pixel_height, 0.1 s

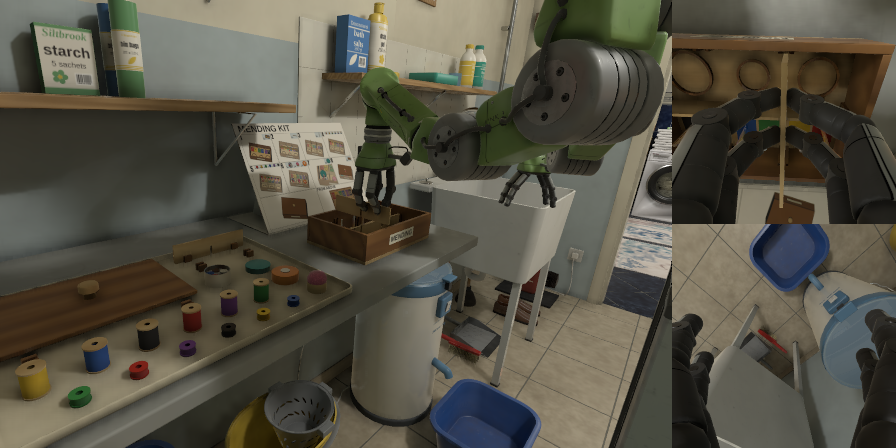R 616 269 1159, 0 100 0, -100 0 -8, 126, tips 18 -74 147, 18 74 147, -18 74 147, -18 -74 147. L 97 226 847, 2 100 3, -68 4 -74, 0, tips 18 7 146, 18 -8 146, -18 -7 146, -18 7 146. Base. Camera 331, 1 31 95, 100 -5 0

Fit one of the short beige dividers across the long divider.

R526201061 L372208099500500500500t500487494i500518491m500519490r500480489 B500500500
